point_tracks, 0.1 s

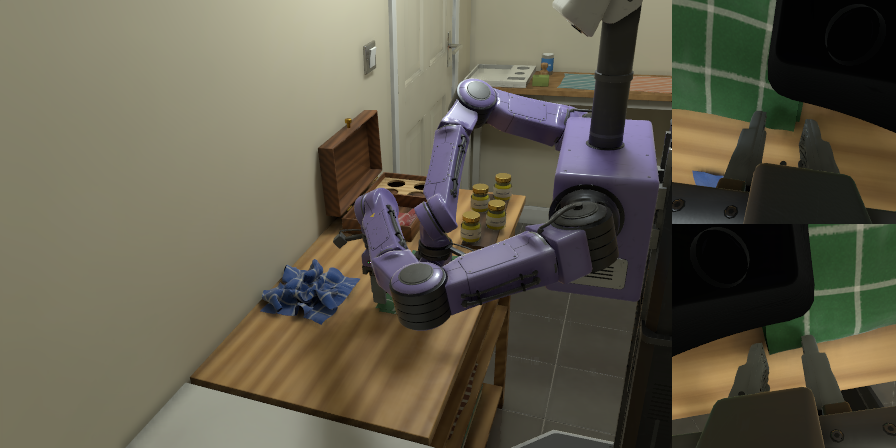R 213 169 1418, 6 88 48, 41 -46 79, 32. L 106 154 1466, 10 88 46, -41 45 -79, 32. Base. Camera 1642, -7 -89 -45
0: (434.3, 253.7, 1.361)
1: (429.9, 307.8, 1.398)
2: (436.9, 294.5, 1.439)
10: (378.5, 245.1, 1.411)
11: (378.0, 298.0, 1.445)
12: (386.3, 285.5, 1.486)
base: (0.000, 0.000, 0.000)

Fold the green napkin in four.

0: (430.9, 260.6, 1.369)
1: (427.0, 314.4, 1.405)
2: (434.0, 300.8, 1.446)
10: (380.8, 252.8, 1.413)
11: (379.7, 305.4, 1.448)
12: (388.1, 292.6, 1.489)
